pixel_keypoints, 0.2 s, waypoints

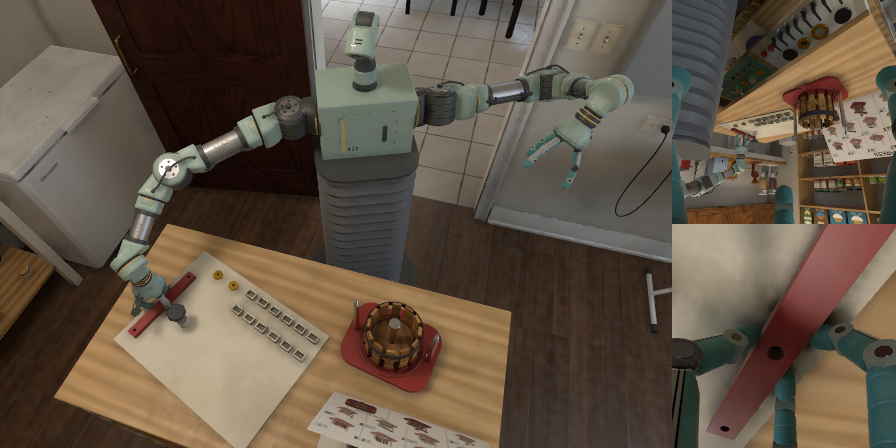R -557 246 1395, 4 58 81, -81 -46 37, 42, tips 0 -30 147, 25 15 146, -24 15 147. L 569 -159 1213, -48 70 53, 77 63 -13, 142, tips 0 82 147, 71 -41 147, -71 -41 147. Base. Camera 1279, -4 -58 -81

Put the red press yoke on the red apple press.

R311587500330619502321608498t500510495i488492494m512492494 L736361500
